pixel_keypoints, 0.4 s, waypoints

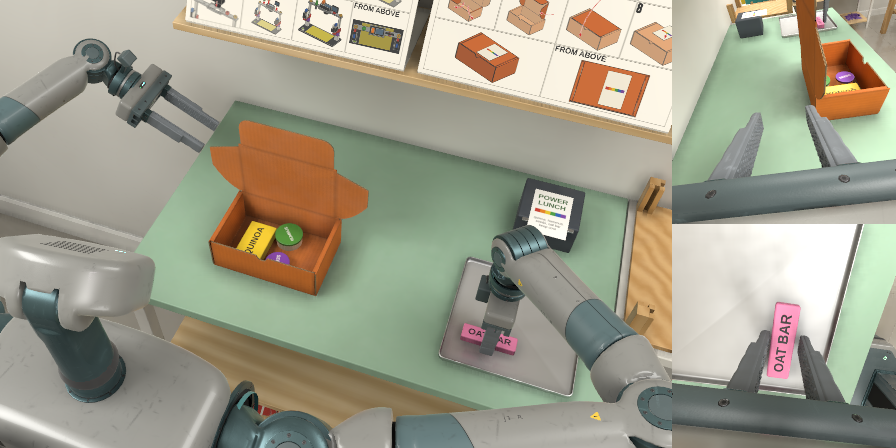R 280 206 1300, -1 63 78, -33 73 -60, 38. L -267 -182 1455, 83 53 18, -34 73 -60, 57. Base. Camera 1157, 1 -63 -78

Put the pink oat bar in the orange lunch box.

R663614500653652497648681504 L318316500 B500500500
